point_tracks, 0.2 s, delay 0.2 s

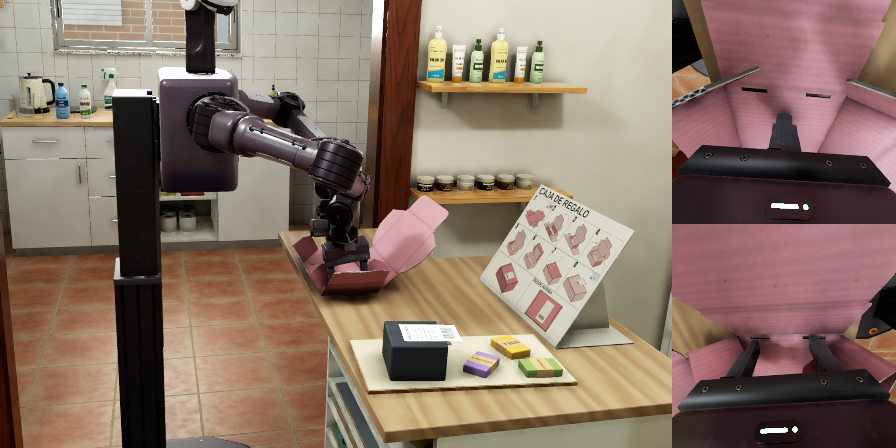R 33 154 1893, 9 90 42, -97 18 -18, 69. L -9 106 2056, 3 100 2, 97 -4 24, 0. Base. Camera 1583, 4 -96 -29
0: (343.9, 241.5, 1.842)
1: (365.0, 280.4, 1.901)
2: (331.0, 287.4, 1.884)
10: (330.3, 218.0, 2.054)
11: (335.3, 261.4, 2.059)
12: (328.2, 261.8, 2.054)
base: (0.000, 0.000, 0.000)

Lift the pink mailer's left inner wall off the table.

0: (343.5, 244.7, 1.844)
1: (365.2, 283.2, 1.902)
2: (331.1, 290.6, 1.886)
10: (327.2, 197.9, 2.057)
11: (332.4, 241.3, 2.060)
12: (325.4, 241.6, 2.055)
base: (0.000, 0.000, 0.001)
